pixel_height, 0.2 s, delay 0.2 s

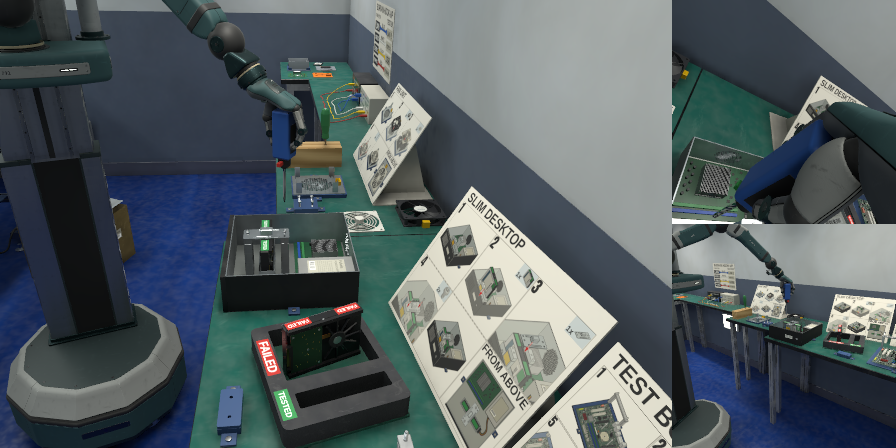R -100 372 1083, 5 100 -2, 94 -5 -35, 35, tips 15 17 124, 20 67 126, 4 67 126. Base. Camera 661, 1 47 88, 100 -2 0

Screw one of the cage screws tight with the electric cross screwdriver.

R282158278500511500485t503541485i500470488m501483493 B500500500
